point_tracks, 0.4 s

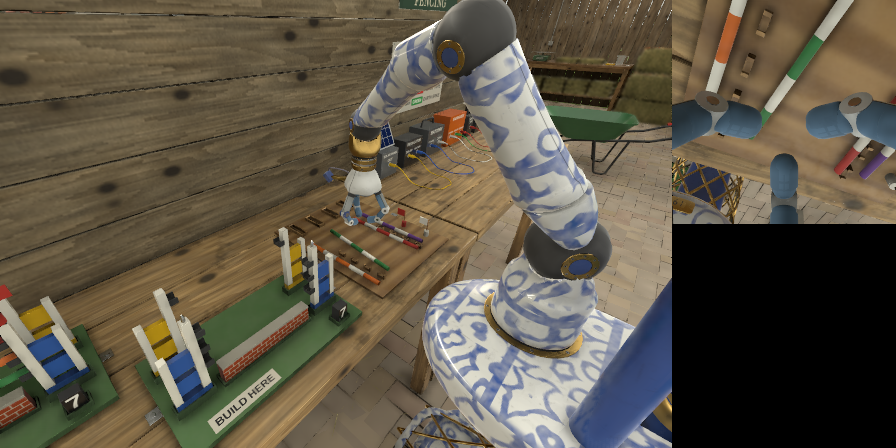R 66 -8 844, 0 86 52, 75 -35 57, 30, tips 0 -23 133, 20 11 132, -20 12 132. Base. Camera 1407, 0 -85 -53
0: (362.1, 177.6, 0.782)
1: (353.4, 223.1, 0.830)
2: (366.8, 216.6, 0.858)
3: (0.000, -0.023, 0.133)
4: (0.020, 0.011, 0.132)
5: (-0.020, 0.012, 0.132)
base: (0.000, 0.000, 0.000)

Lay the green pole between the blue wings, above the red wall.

0: (364.9, 198.4, 0.833)
1: (356.0, 239.7, 0.883)
2: (369.1, 233.5, 0.910)
4: (0.019, 0.012, 0.132)
